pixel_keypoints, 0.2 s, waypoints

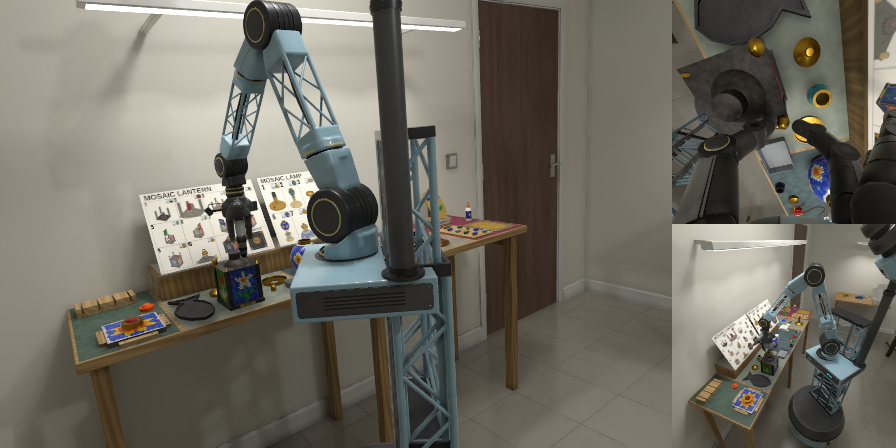R -309 80 1475, 9 98 20, -24 -17 96, 22, tips 0 -24 176, 30 125 157, 0 21 178, -30 124 157. Base. Camera 502, -9 -98 -20

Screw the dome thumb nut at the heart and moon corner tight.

R404481497411535509402533489t500500500i500500500m500500500r500500500 B500500501
